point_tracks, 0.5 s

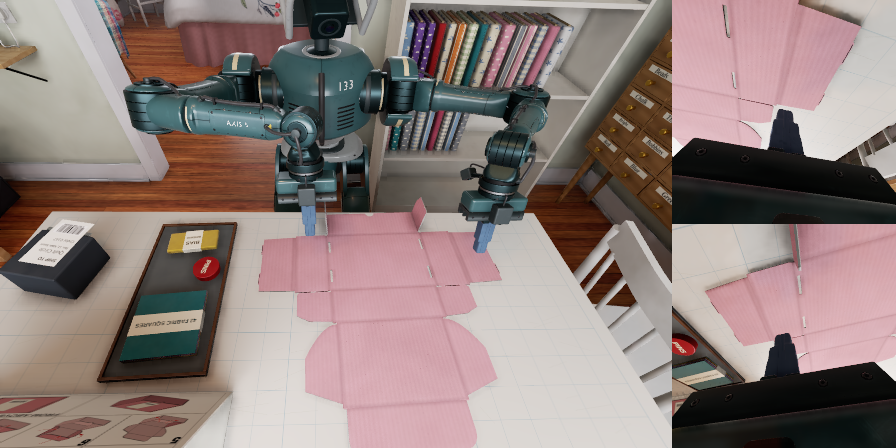R -54 10 639, 2 85 53, 100 -5 5, 0. L 307 47 654, -1 87 49, 100 -2 6, 0. Base. Camera 584, 3 -68 -74
0: (305.2, 174.0, 0.575)
1: (304.2, 228.1, 0.638)
2: (313.9, 227.6, 0.639)
10: (494.1, 193.4, 0.595)
11: (483.5, 245.0, 0.655)
12: (474.4, 245.2, 0.654)
base: (0.000, 0.000, 0.000)

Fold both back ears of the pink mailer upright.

0: (284.0, 231.7, 0.543)
1: (283.5, 285.1, 0.599)
2: (293.8, 284.6, 0.601)
10: (501.5, 228.2, 0.576)
11: (491.1, 279.2, 0.632)
12: (481.8, 279.7, 0.631)
